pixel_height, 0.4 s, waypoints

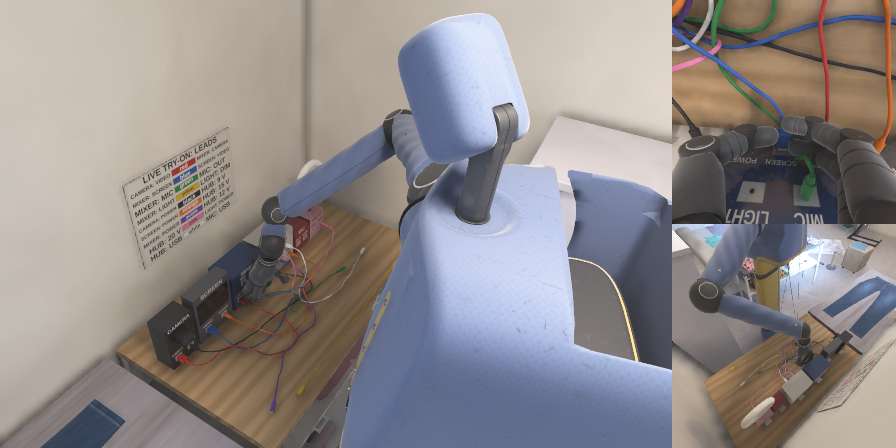R -206 1190 1146, -22 96 16, -51 2 -86, 7, tips 0 -18 160, 15 6 162, -15 16 162. Base. Camera 1234, 3 61 79, 100 -4 0

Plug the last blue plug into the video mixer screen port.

R257291044500500500493t500519489i500484489m500483491 B500500500
